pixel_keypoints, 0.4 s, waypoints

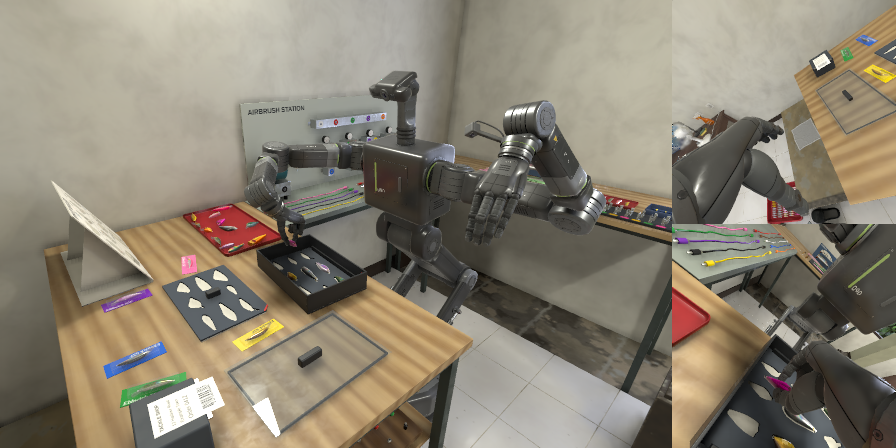R -150 54 1196, 0 91 41, 75 -27 60, 3, tips 15 34 124, 16 59 126, 7 45 63, -10 43 56, -22 41 51. L 294 6 715, 0 91 41, 66 -31 69, 96, tips 15 12 123, 21 -106 124, 4 -106 125, -13 -107 122, -28 -104 102. Base. Camera 625, 0 -91 -41

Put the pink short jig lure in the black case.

R453485514453535515457533510t501509497i501491498m500500500r500500500l500500501 L657415500 B500500500
